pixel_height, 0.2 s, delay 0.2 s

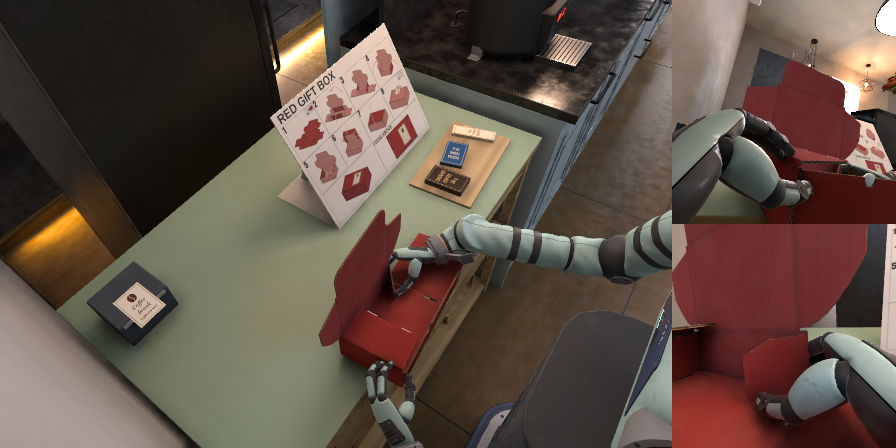R 49 841 498, -51 50 -70, -86 -34 38, 27, tips 20 23 104, 18 66 105, 4 60 105. L 46 786 300, 24 22 95, 76 56 -32, 32, tips 13 -15 104, 18 -56 104, 4 -64 104. Base. Camera 853, -6 78 62, 100 7 0

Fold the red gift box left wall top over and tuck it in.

R388290007501500500503t493495500i500498500m500499500 L392375065503531502495t499497500i500500501m500503501 B500500500
